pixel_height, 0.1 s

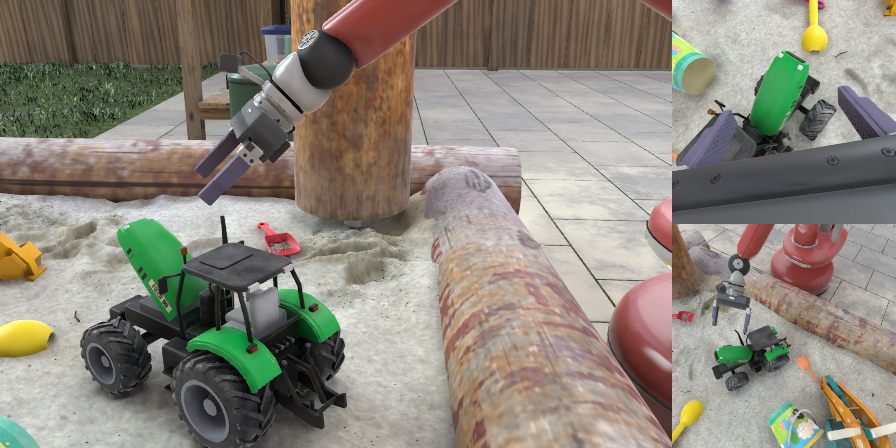R -172 241 791, -71 68 -17, -24 0 97, 110. Camera 514, 0 36 93, 100 0 0

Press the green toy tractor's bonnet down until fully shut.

R175180265498501506500
